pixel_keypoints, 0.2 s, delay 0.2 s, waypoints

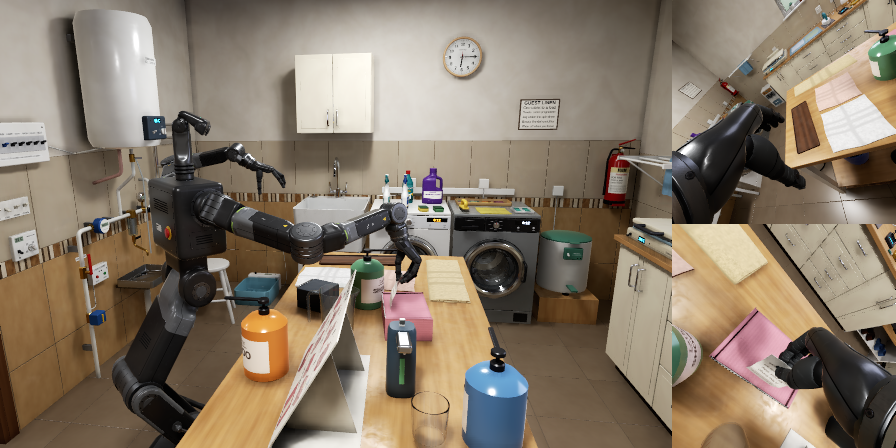R 210 176 1472, -34 92 19, 94 32 11, 0, tips 15 43 124, 21 55 125, 4 53 125, -13 49 121, -28 51 109. L -289 -158 2012, 27 93 23, -96 27 0, 94, tips 15 8 124, 21 -101 125, 4 -101 126, -13 -101 122, -28 -101 104. Base. Camera 1537, -1 -97 -23

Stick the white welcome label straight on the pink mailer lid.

R585540503568588503574591503t499510496i499494498m500495497r500501500l500501500 L427407500423451500447441500t500500500i500499500m500500500r500500500l500500501 B500500500
